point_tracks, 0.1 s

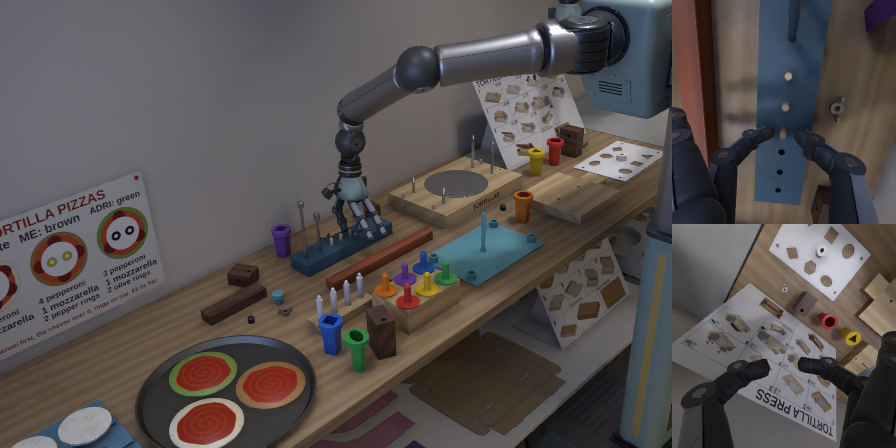R 712 -539 2232, 8 88 47, -15 47 -87, 28, tips 0 -24 129, 23 102 129, 0 22 131, -23 103 129. L 36 12 1879, 0 93 35, -66 -27 70, 22, tips 0 21 145, 23 -103 129, 0 -19 147, -23 -103 129. Base. Camera 949, -8 -88 -47
0: (567.2, 9.8, 2.176)
1: (563.5, 47.2, 2.253)
2: (565.5, 51.3, 2.211)
3: (0.000, -0.024, 0.129)
4: (0.023, 0.102, 0.129)
5: (0.000, 0.022, 0.131)
6: (-0.023, 0.103, 0.129)
10: (349.1, 183.9, 1.837)
11: (343.3, 225.6, 1.894)
12: (354.1, 229.9, 1.865)
13: (0.000, 0.021, 0.145)
14: (0.023, -0.103, 0.129)
15: (0.000, -0.019, 0.147)
16: (-0.023, -0.103, 0.129)
base: (0.000, 0.000, 0.000)

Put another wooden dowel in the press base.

0: (567.1, 9.8, 2.176)
1: (563.3, 47.2, 2.253)
2: (565.4, 51.3, 2.210)
3: (0.000, -0.025, 0.129)
4: (0.023, 0.103, 0.129)
6: (-0.023, 0.102, 0.129)
10: (349.1, 184.2, 1.837)
11: (343.9, 226.2, 1.893)
12: (353.6, 230.0, 1.866)
13: (0.000, 0.018, 0.145)
14: (0.023, -0.102, 0.129)
15: (0.000, -0.015, 0.147)
